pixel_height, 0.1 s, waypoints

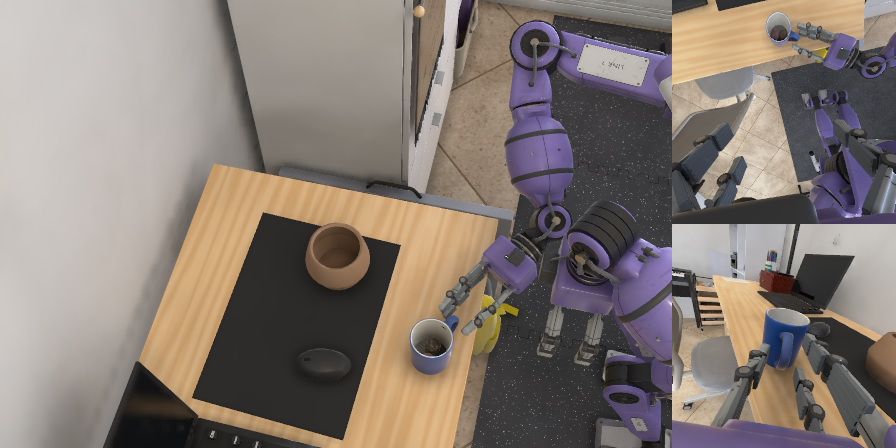R 147 1600 683, -72 24 -65, -67 0 74, 43. L 280 1276 545, 0 100 0, 25 0 97, 128. Camera 1663, -5 87 48, 100 5 0

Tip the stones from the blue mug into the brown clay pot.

R455319061500499500500 L569313388500500500500
